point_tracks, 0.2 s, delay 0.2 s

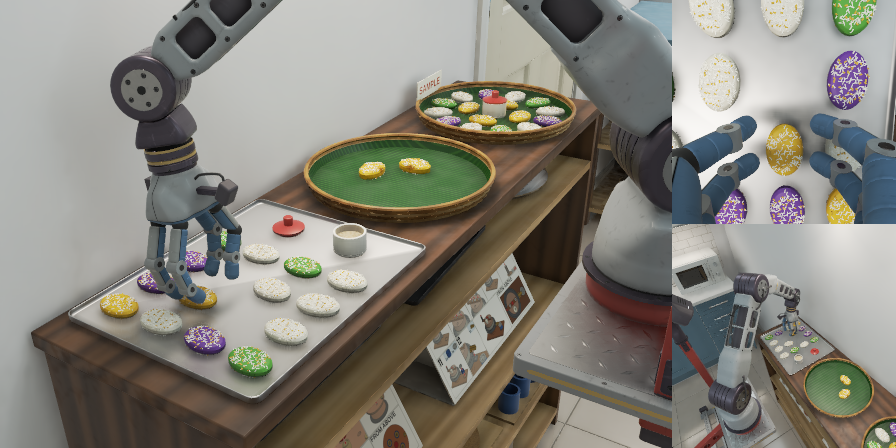R -167 69 959, 17 91 37, -55 40 -73, 44, tips 18 -30 147, 18 30 147, -18 31 147, -18 -31 146. Camera 544, -3 -89 -46
0: (179.5, 188.9, 0.915)
1: (219.7, 266.3, 0.982)
2: (185.1, 289.3, 0.935)
3: (0.018, -0.030, 0.147)
4: (0.018, 0.030, 0.147)
5: (-0.018, 0.031, 0.147)
6: (-0.018, -0.031, 0.146)

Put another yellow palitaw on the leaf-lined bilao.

0: (180.2, 193.5, 0.917)
1: (220.5, 270.5, 0.984)
2: (185.7, 293.5, 0.937)
